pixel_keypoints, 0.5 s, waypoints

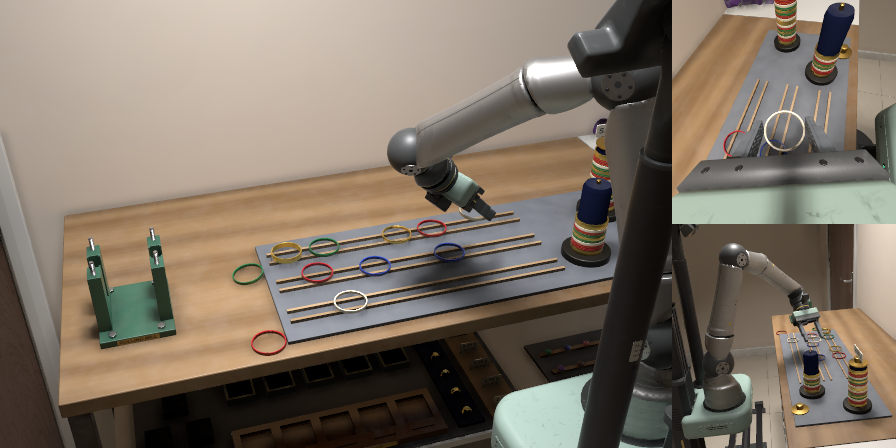R 254 -34 1403, 60 37 71, 56 44 -70, 59. Camera 856, -2 -85 -53

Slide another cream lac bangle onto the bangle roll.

R699365487720403480745429478
